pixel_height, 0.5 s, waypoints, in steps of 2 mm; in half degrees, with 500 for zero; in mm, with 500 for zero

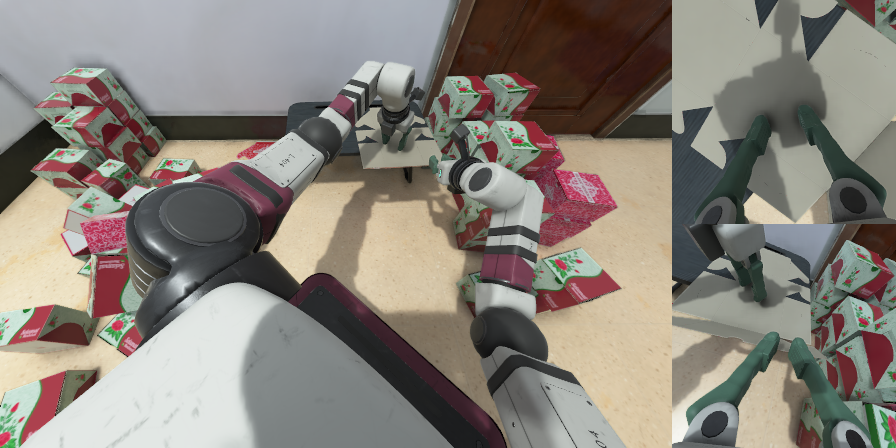R 265 390 448, -3 50 87, 100 -6 6, 14. L 180 436 594, 21 93 30, 81 0 -58, 36. Camera 654, 0 83 55, 100 0 0

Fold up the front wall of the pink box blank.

R438171128490498507500 L392143104499500500500
